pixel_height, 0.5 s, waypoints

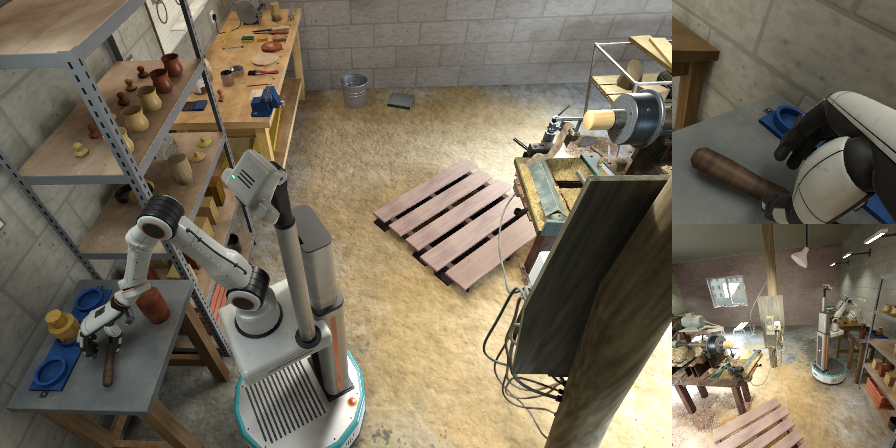R -898 1323 685, -14 95 -27, -93 -23 -30, 44, tips 21 34 177, 30 99 178, 6 99 178, -17 100 173, -39 103 155. Base. Camera 1387, -4 72 69, 100 5 0

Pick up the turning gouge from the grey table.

R103349063500501500501t500499500i500500500m500501500l500500500 B500500500
